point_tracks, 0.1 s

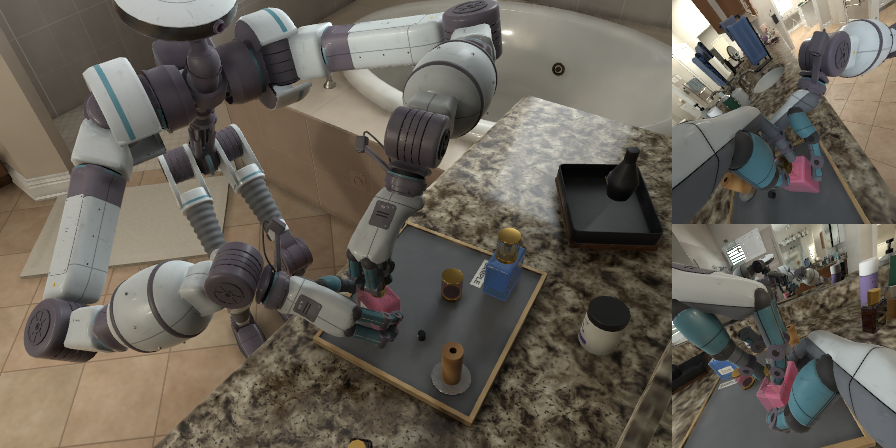R 70 140 926, 71 7 70, 57 53 -63, 66, tips 24 15 153, 30 102 154, 6 101 154. L 67 96 892, 10 72 68, 51 -63 59, 1, tips 12 -40 155, 37 -67 154, 9 -55 88. Camera 809, -10 -71 -69
0: (325.2, 306.1, 0.842)
1: (360.3, 288.0, 0.953)
2: (390.8, 319.1, 0.899)
3: (0.024, 0.015, 0.153)
4: (0.030, 0.102, 0.154)
5: (0.006, 0.101, 0.154)
10: (371.3, 228.9, 0.810)
11: (377.6, 275.8, 0.898)
12: (371.9, 284.3, 0.886)
13: (0.012, -0.040, 0.155)
14: (0.037, -0.067, 0.154)
15: (0.009, -0.055, 0.088)

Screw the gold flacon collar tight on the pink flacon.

0: (325.6, 305.8, 0.844)
1: (362.8, 290.2, 0.950)
2: (388.2, 315.7, 0.905)
3: (0.022, 0.032, 0.152)
4: (0.029, 0.088, 0.153)
5: (0.006, 0.094, 0.153)
10: (372.1, 231.5, 0.810)
11: (378.2, 278.4, 0.898)
12: (372.7, 286.6, 0.886)
13: (0.004, -0.045, 0.153)
14: (0.040, -0.069, 0.154)
